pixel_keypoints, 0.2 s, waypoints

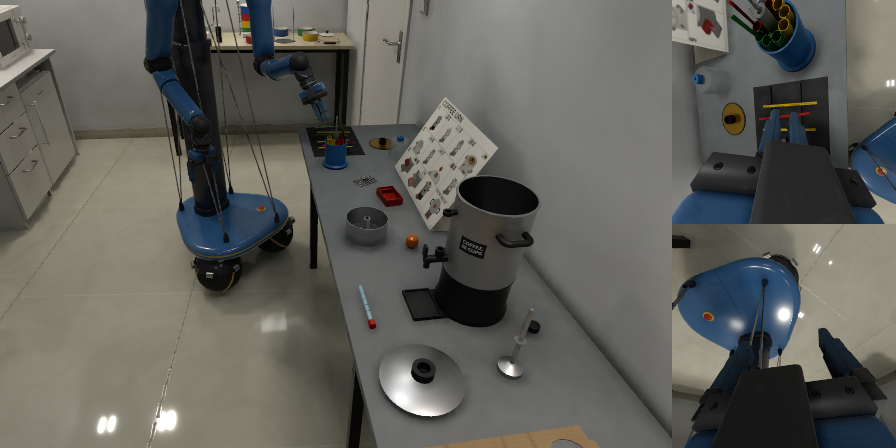R -541 -200 1847, -14 75 64, -65 42 -64, 94. L -46 -407 1739, 41 90 16, -88 34 32, 14. Base. Camera 1520, 3 -83 -56

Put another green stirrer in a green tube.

R366388500 L469300518480345530487341525 B500500500
